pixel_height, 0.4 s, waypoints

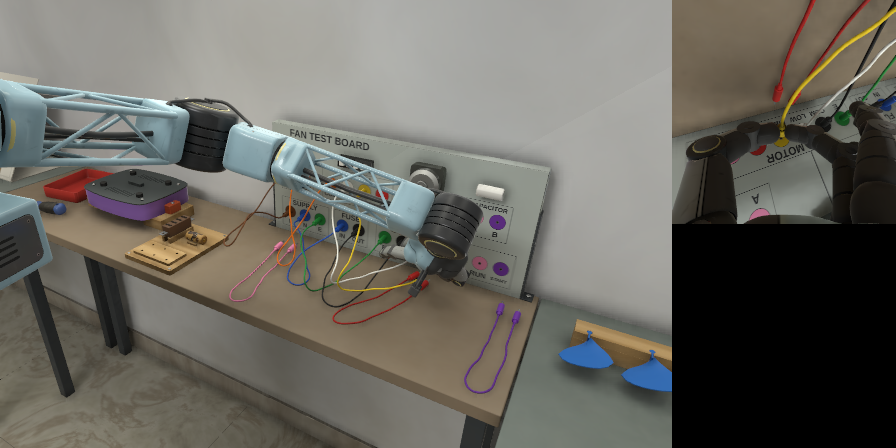R 211 537 873, 8 70 71, -83 -35 44, 5, tips 0 -17 158, 30 94 177, 0 11 161, -30 106 172. Camera 601, 1 45 89, 100 -2 0

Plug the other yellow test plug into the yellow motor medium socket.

R431261064500501500495t500519487i500499501m500473480r500502499
